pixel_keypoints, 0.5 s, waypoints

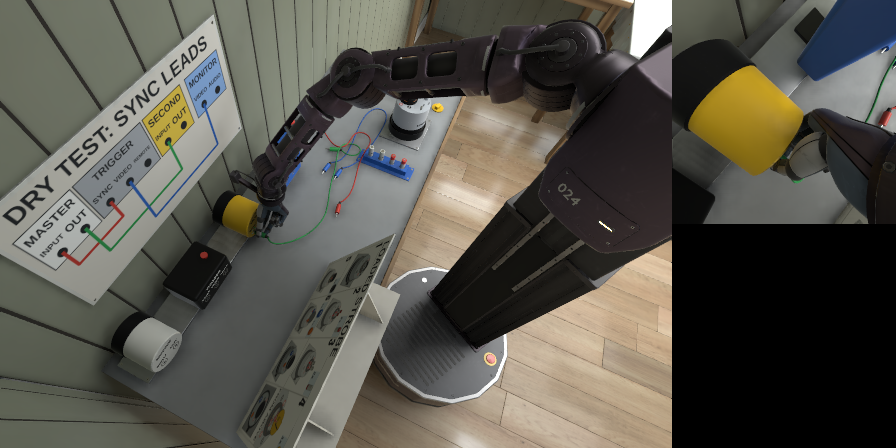R -189 19 916, -36 89 29, 26 -20 94, 10, tips 11 27 105, 20 50 105, 4 50 105, -9 36 47, -19 36 42. Base. Camera 1644, 5 -49 -87

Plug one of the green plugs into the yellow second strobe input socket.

R440445500421513495429507505t500495500i500505500m500505500r500500503l501498503 B500500500
